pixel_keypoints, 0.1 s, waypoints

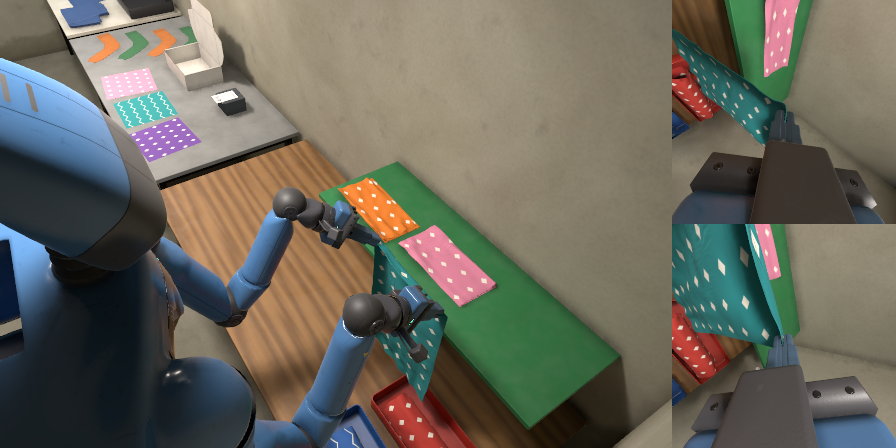R 206 179 984, 70 9 70, 49 -77 -39, 2. L 89 36 1121, 85 35 39, 50 -78 -39, 2. Base. Camera 1348, 2 -70 -72

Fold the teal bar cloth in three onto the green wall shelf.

R563632498596632497600624500 L494495498538519500535525498 B500499500
